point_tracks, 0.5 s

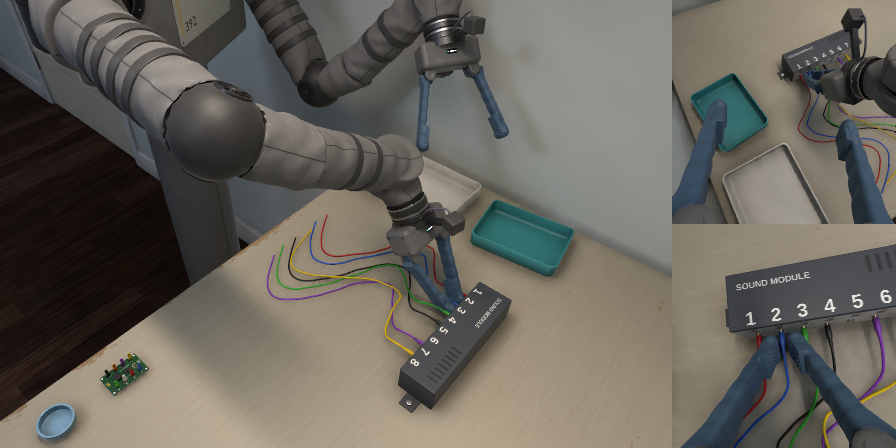R 189 127 882, 42 86 30, -66 52 -54, 10. L 211 -144 892, 18 98 2, -98 19 -12, 124. Camera 718, 0 -73 -69
0: (421.6, 238.3, 0.846)
1: (453.7, 294.3, 0.890)
2: (443.8, 305.0, 0.874)
10: (448.3, 66.2, 0.889)
11: (420.0, 144.2, 0.884)
12: (501.4, 130.0, 0.901)

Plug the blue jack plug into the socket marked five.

0: (419.5, 237.4, 0.848)
1: (450.0, 295.1, 0.889)
2: (443.4, 302.3, 0.878)
